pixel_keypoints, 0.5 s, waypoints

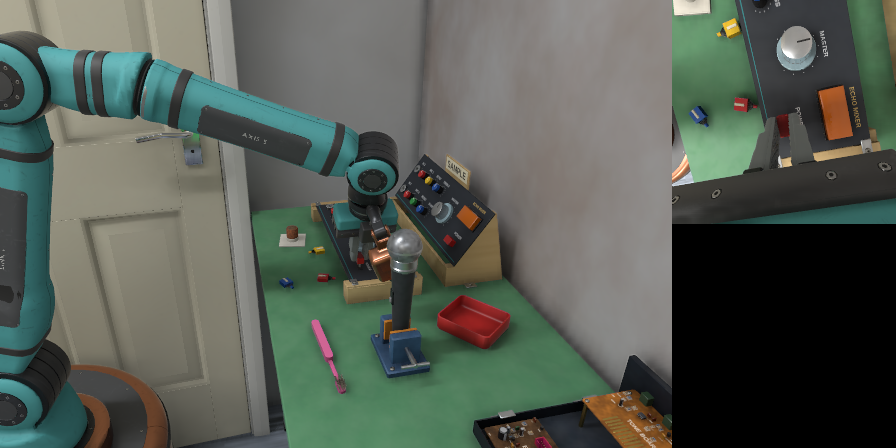R 46 57 1017, -7 70 71, 98 -10 19, 13. Camera 571, -1 -90 -44

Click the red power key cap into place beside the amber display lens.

R529487507517552508528550505
